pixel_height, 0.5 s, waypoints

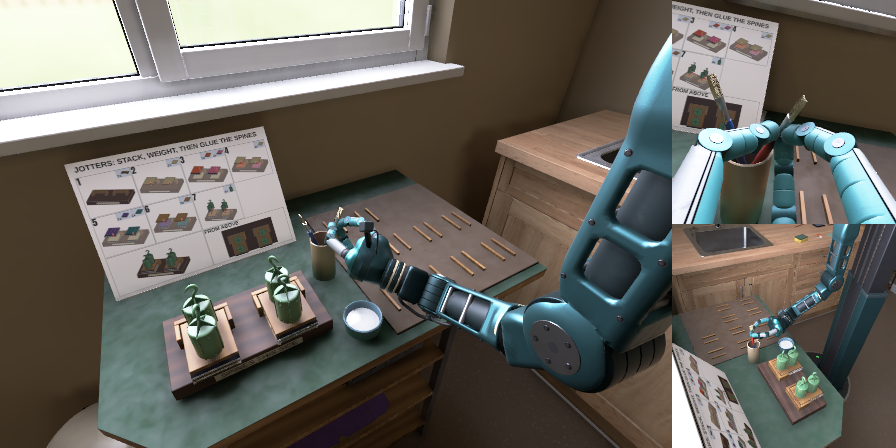R -3 420 568, -50 -3 87, 81 33 48, 2, tips 0 -14 152, 6 3 151, -6 4 151. Base. Camera 551, -1 59 81, 100 2 0

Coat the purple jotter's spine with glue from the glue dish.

R338227131500500500523t500494501i513507501m488507501 B500500500
